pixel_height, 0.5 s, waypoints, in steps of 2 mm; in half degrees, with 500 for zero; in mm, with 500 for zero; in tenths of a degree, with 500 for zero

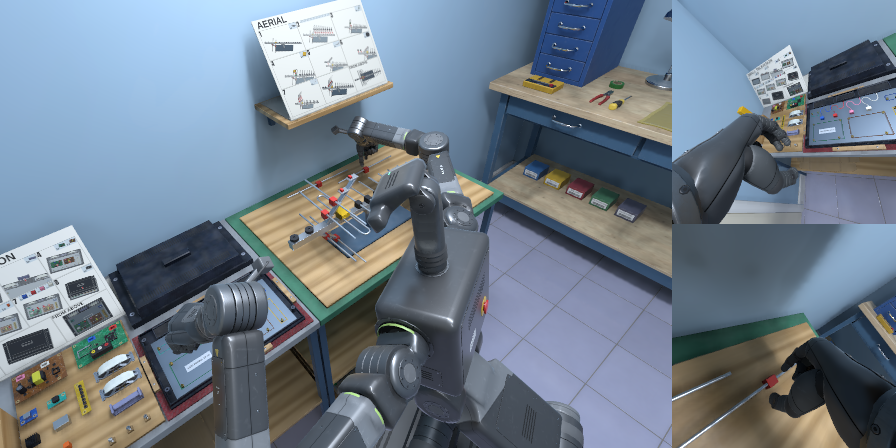R 65 862 1382, 0 100 -1, 34 1 94, 23, tips 15 20 125, 15 73 126, 6 43 74, -10 40 66, -22 39 60. L -273 615 390, -9 100 4, 92 10 -39, 35, tips 15 -22 124, 23 -72 125, 6 -72 125, -10 -40 66, -21 -39 60. Base. Camera 1739, -4 66 75, 100 6 0

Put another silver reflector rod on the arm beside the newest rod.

R364160433501505500499t500501499i500500500m500500500r500500500l500500500 L206342562500500500499t500500500i500500500m500501500r499500500l499500499 B500500500
